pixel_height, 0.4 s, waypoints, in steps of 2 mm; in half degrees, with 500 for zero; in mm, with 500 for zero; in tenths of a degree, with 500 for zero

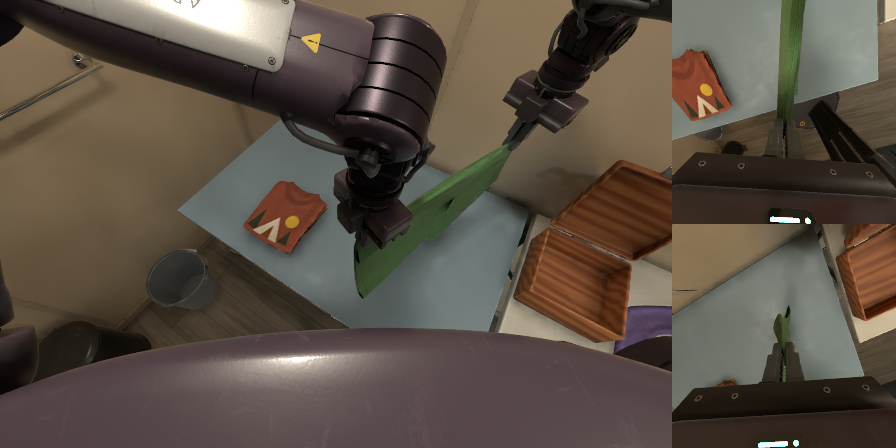R 366 395 426, 0 100 0, 56 0 -83, 4. L 46 395 206, 0 100 0, 57 -1 -82, 3. Base. Camera 1516, 0 86 50, 100 0 0

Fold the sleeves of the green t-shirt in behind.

R497142550499499500496 L355232550500499500497 B500500500
